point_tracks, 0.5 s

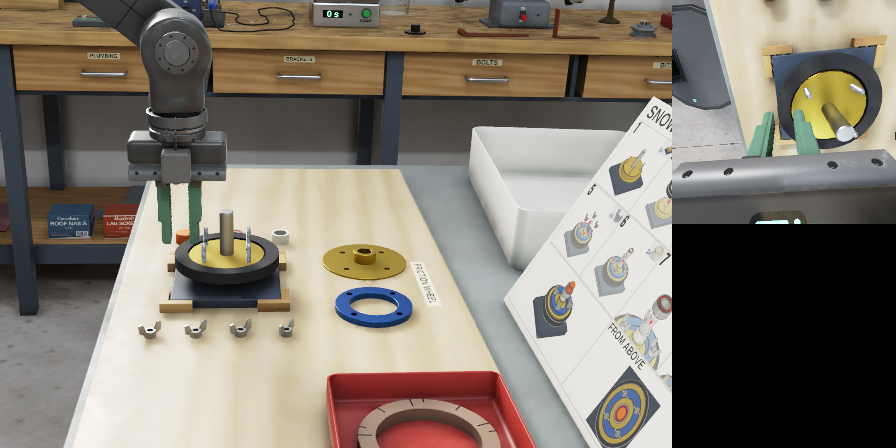R -187 10 1085, -4 93 37, 100 0 10, 21. Base. Camera 500, 4 -93 -37
0: (176.8, 135.3, 1.041)
1: (162.4, 231.1, 1.083)
2: (197.0, 231.1, 1.087)
base: (0.000, 0.000, 0.000)

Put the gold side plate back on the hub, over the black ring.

0: (205.9, 86.1, 1.032)
1: (179.6, 184.6, 1.073)
2: (235.4, 184.9, 1.080)
